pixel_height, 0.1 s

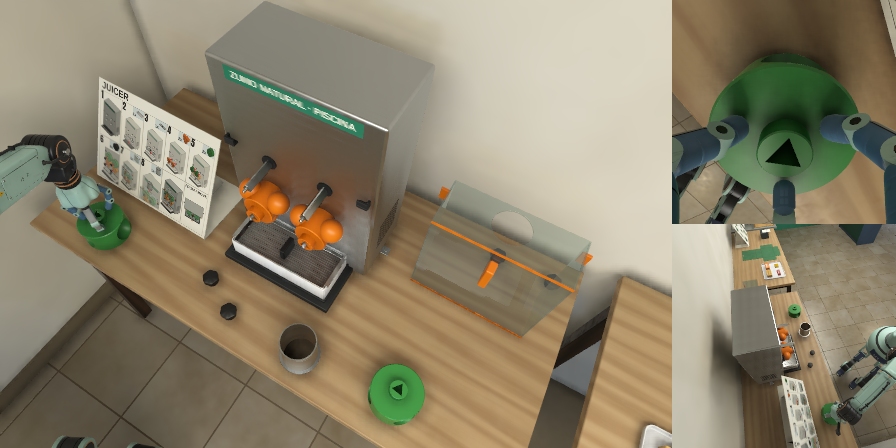R -613 1011 659, 1 100 -1, 100 -1 -1, 59, tips 0 -37 147, 32 19 147, -33 19 147. Base. Camera 1095, 2 84 54, 100 -2 0

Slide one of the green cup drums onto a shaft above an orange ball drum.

R096216079500500500501t500500500i500500500m499500500 B500500500
